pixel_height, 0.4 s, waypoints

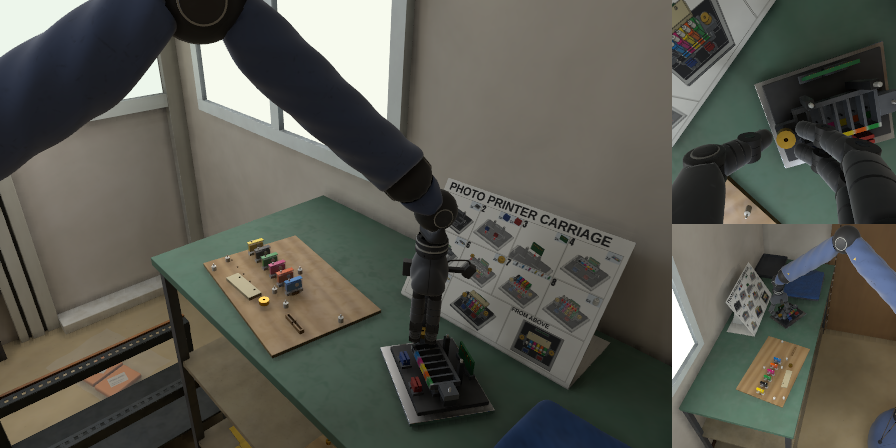R 172 665 804, -1 100 0, -19 0 -98, 28, tips 0 -26 177, 15 24 178, -15 24 178. Base. Camera 736, 0 47 88, 100 1 0

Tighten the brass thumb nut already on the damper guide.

R423326072500501500489t500506500i500497500m500497500 B500500500
